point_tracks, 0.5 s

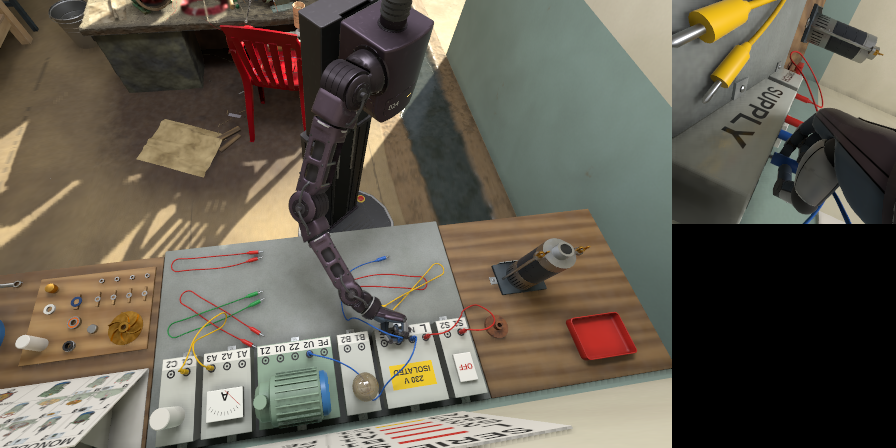R 180 330 913, 29 96 -6, 95 -28 12, 0, tips 10 29 89, 15 46 92, 6 37 53, -9 36 47, -18 35 43. Base. Camera 1026, 3 -45 -89
0: (387.0, 299.9, 0.921)
1: (396.4, 343.1, 0.912)
2: (403.2, 340.7, 0.915)
3: (0.010, 0.029, 0.089)
4: (0.015, 0.046, 0.092)
5: (0.006, 0.037, 0.053)
6: (-0.009, 0.036, 0.047)
7: (-0.018, 0.035, 0.043)
base: (0.000, 0.000, 0.000)

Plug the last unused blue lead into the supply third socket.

0: (386.2, 300.3, 0.926)
1: (395.2, 343.2, 0.919)
2: (401.9, 341.0, 0.921)
3: (0.014, 0.041, 0.083)
4: (0.019, 0.031, 0.082)
6: (-0.009, 0.035, 0.047)
